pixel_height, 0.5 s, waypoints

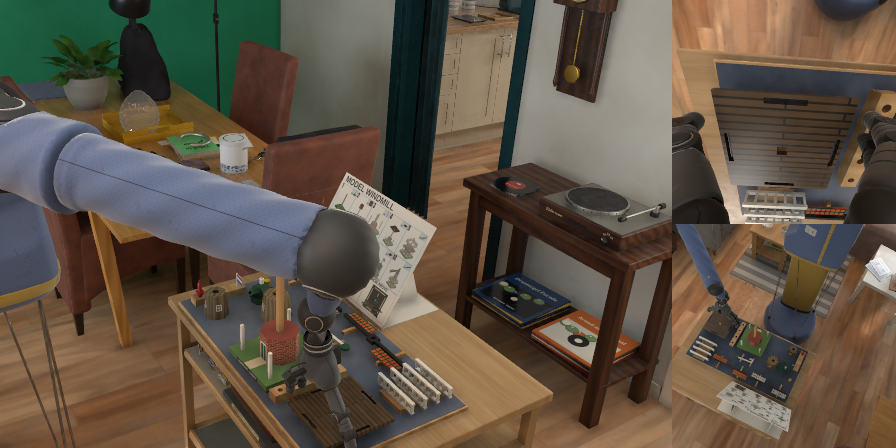R 10 1074 1262, 7 100 4, -54 0 84, 152, tips 0 -110 164, 15 107 167, -15 108 166. Base. Camera 1126, 2 44 90, 100 -4 0

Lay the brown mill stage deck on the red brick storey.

R321416048500500500500t500506503i500497502m500496503 B500500500
